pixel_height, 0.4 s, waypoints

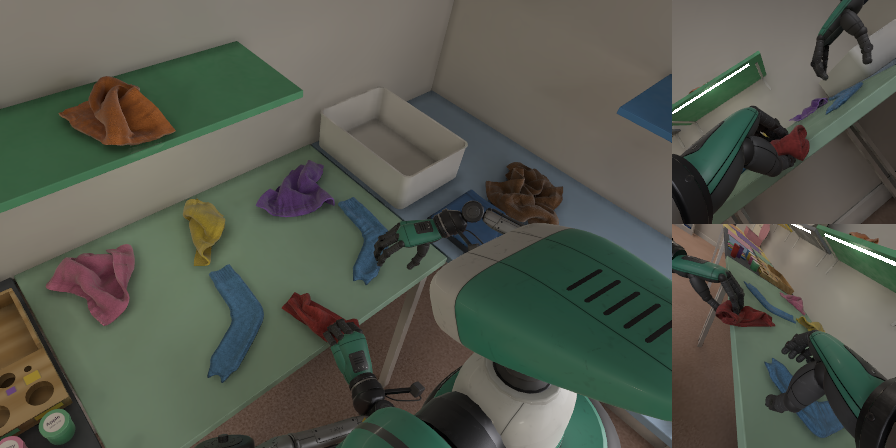R 231 940 776, -31 95 -6, -94 -32 -14, 71, tips 15 4 124, 21 89 125, 4 89 125, -13 90 122, -27 91 108. L 107 1000 605, -27 62 73, 22 78 -58, 14, tips 15 -31 125, 21 -60 126, 4 -60 126, -13 -59 122, -28 -62 110. Base. Camera 1015, 6 72 69, 100 -9 0

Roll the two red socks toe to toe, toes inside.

R395262074500500500499t500500500i500500500m500500500r500500500l500500500 L343332017500500500486t499495499i499511499m500509499r500509500l500510500 B500500500
